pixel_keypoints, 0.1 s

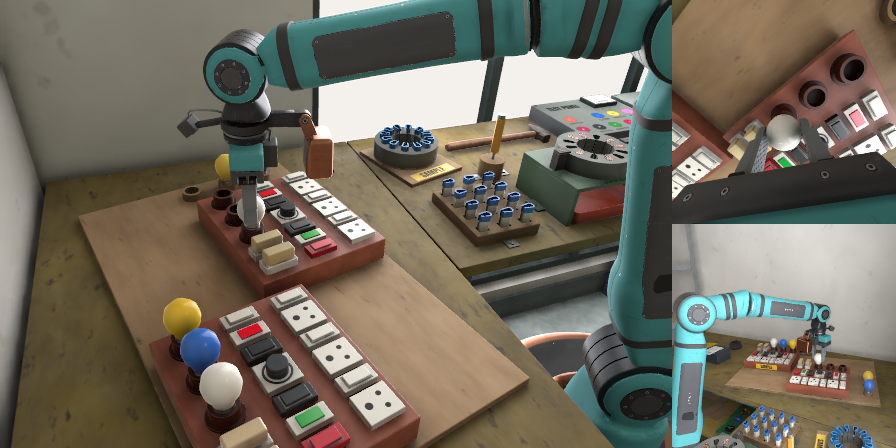R -135 -27 851, -3 83 56, -13 -56 82, 43. Base. Camera 568, 3 -83 -56

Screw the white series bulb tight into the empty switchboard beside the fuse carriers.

R410370501415493495415456505 B500500500
